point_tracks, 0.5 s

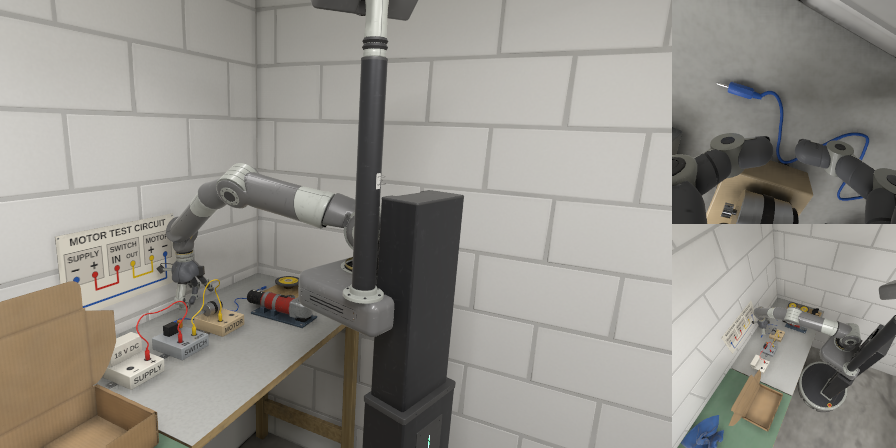R -524 291 1573, 0 96 27, 11 -27 96, 18, tips 0 -22 158, 30 125 157, 0 20 160, -30 125 157. Base. Camera 1561, 3 -98 -22
0: (185.5, 273.1, 1.541)
1: (186.4, 306.7, 1.555)
2: (191.0, 302.0, 1.592)
3: (0.000, -0.022, 0.158)
4: (0.030, 0.125, 0.157)
5: (0.000, 0.020, 0.160)
6: (-0.030, 0.125, 0.157)
base: (0.000, 0.000, 0.000)

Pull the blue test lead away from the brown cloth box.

0: (185.9, 284.6, 1.552)
1: (187.0, 317.9, 1.565)
2: (191.6, 312.9, 1.602)
6: (-0.030, 0.126, 0.157)
